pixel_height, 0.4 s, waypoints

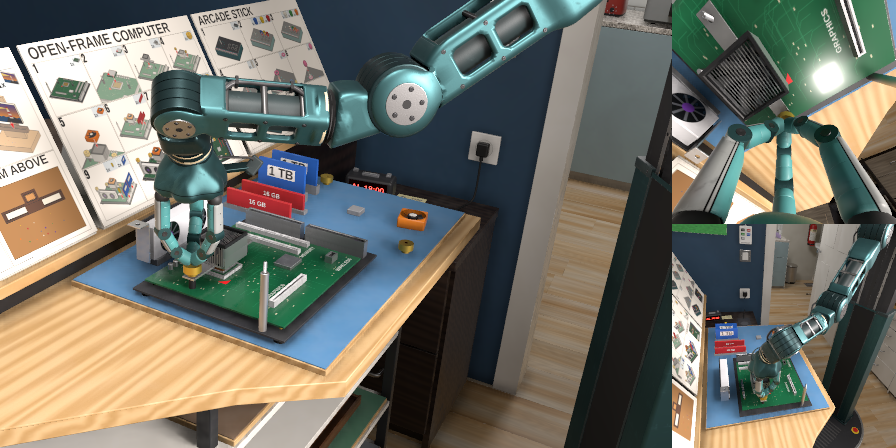R -165 477 920, 0 100 0, 0 0 -100, 0, tips 0 -7 152, 6 3 152, -6 3 152. Base. Camera 563, 3 41 91, 100 -7 0

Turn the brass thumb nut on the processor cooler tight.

R191251088500501500514t500516490i478488485m520488485 B500500500
